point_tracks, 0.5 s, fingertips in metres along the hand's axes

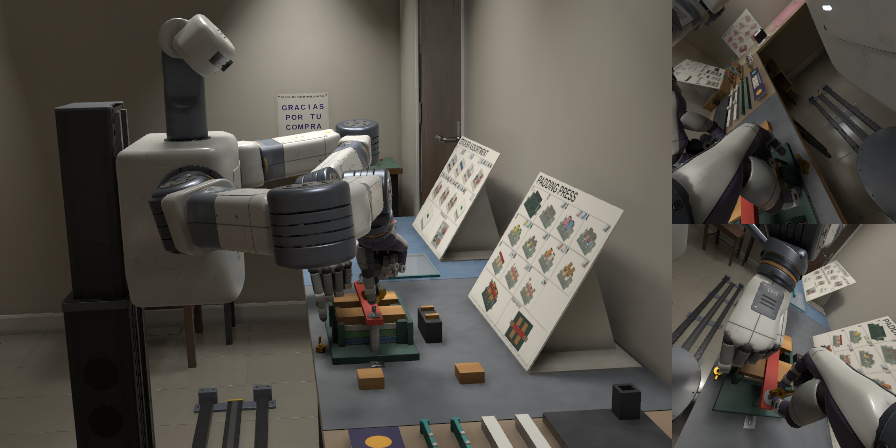R 64 118 1406, 3 98 21, 25 -21 94, 5, tips 16 33 124, 15 60 126, 6 45 62, -10 43 56, -22 41 51. L -25 149 1473, 6 97 22, -9 -21 97, 33, tips 15 -14 124, 15 -80 125, 6 -44 74, -10 -40 66, -22 -39 60. Base. Camera 1328, -3 -98 -21
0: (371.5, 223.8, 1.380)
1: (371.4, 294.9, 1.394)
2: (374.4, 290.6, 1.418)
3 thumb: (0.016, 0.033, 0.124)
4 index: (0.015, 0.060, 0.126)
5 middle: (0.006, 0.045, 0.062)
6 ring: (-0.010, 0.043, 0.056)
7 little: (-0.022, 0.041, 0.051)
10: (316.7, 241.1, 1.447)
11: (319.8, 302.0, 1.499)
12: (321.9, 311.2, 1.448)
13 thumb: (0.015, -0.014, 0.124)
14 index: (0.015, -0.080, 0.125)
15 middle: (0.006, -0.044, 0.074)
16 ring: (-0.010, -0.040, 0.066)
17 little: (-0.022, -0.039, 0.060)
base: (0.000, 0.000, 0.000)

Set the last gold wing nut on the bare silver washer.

0: (371.4, 223.9, 1.381)
1: (371.5, 294.6, 1.397)
2: (373.9, 291.1, 1.416)
3 thumb: (0.016, 0.041, 0.121)
4 index: (0.017, 0.052, 0.123)
5 middle: (0.006, 0.045, 0.063)
7 little: (-0.021, 0.041, 0.051)
10: (306.9, 262.1, 1.436)
11: (317.9, 322.0, 1.487)
12: (320.0, 331.6, 1.436)
14 index: (0.015, -0.079, 0.125)
15 middle: (0.006, -0.043, 0.074)
17 little: (-0.021, -0.039, 0.060)
